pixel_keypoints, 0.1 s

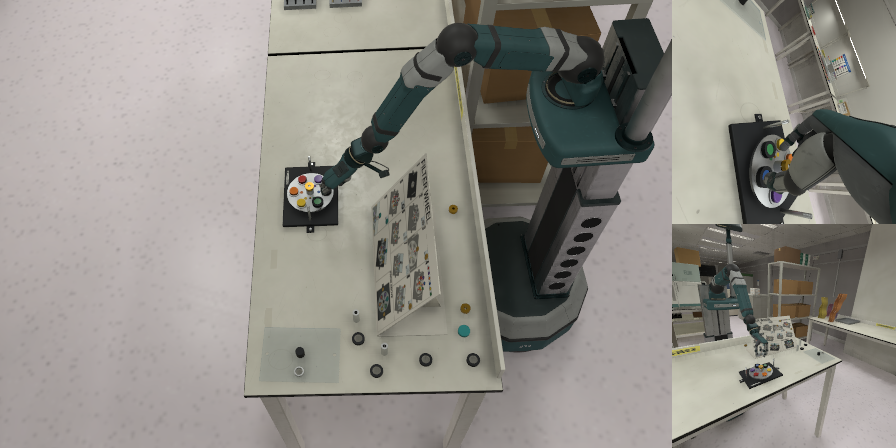R -9 -108 1903, -13 26 96, -84 48 -24, 24, tips 15 20 124, 15 74 126, 6 44 74. Base. Camera 2565, -6 -52 -85

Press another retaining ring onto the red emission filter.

R511429473512443475498457473t499500500i500500500m500500500 B500500500
